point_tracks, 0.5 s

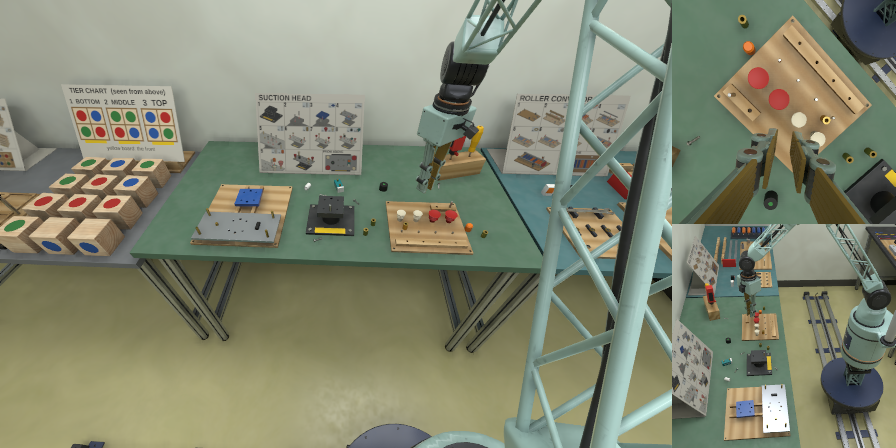R 285 -128 874, -2 70 71, -82 40 -42, 21. Camera 673, 0 -69 -72
0: (436.1, 148.4, 0.788)
1: (429.6, 180.2, 0.882)
2: (420.9, 184.5, 0.865)

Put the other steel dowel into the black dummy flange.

0: (467.6, 157.6, 0.832)
1: (459.8, 187.1, 0.925)
2: (450.6, 190.6, 0.912)
